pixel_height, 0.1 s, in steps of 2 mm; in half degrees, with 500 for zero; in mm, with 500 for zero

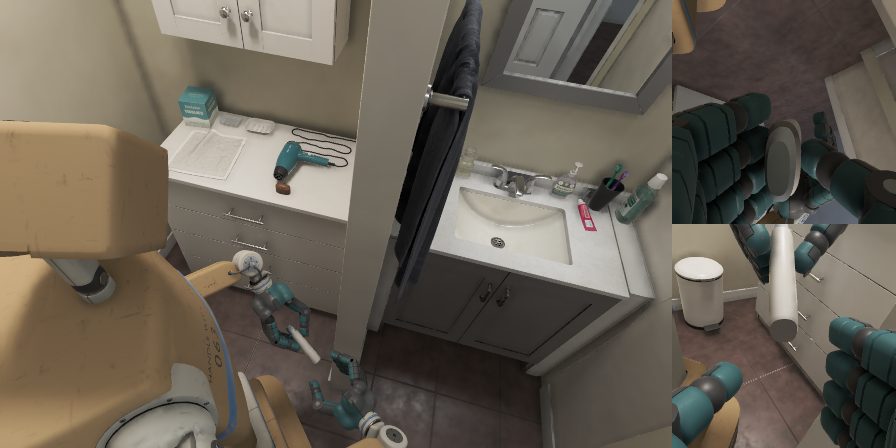R 32 1151 360, -55 37 75, 75 -18 64, 69, tips 0 -49 180, 43 46 183, 14 46 183, -14 46 183, -43 46 183. L -71 1097 460, 51 70 -49, 78 -14 62, 20, tips 0 25 180, 43 -21 184, 14 -21 184, -14 -21 184, -43 -21 184. Camera 1916, 4 78 63, 100 -5 0

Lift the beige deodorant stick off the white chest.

R328375383500500500501t500499500i500500500m500500500r500500500l500500500 L295334410500500500485t500477491i500512496m500512496r500512496l500512496
